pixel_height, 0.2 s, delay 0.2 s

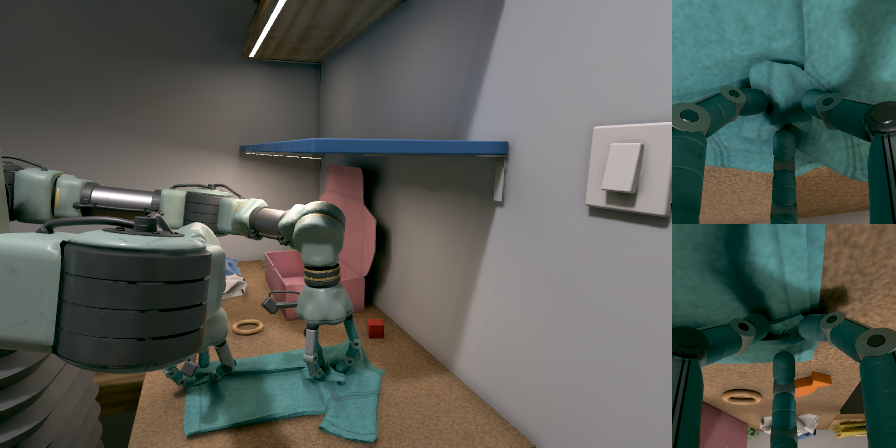R -219 362 643, -8 93 37, -94 -20 29, 26, tips 0 -21 147, 18 11 146, -18 11 146. L -13 363 666, 5 100 1, -54 2 84, 30, tips 0 23 146, 20 -11 147, -20 -11 147. Base. Camera 385, 0 17 99, 100 -1 0

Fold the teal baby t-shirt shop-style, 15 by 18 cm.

R201367031497500499509t500495500i505503500m496502500 L325361029500500497508t500505500i503498500m496497500 B500500500
